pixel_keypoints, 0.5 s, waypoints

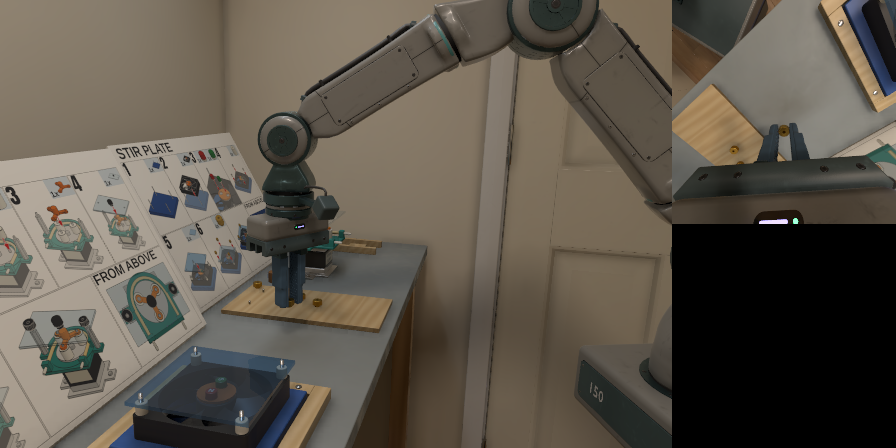R -67 103 780, -2 97 23, -74 14 -66, 15. Base. Camera 341, 2 -98 -22

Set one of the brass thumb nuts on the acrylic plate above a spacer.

R393477330400617336393626336 B500500500
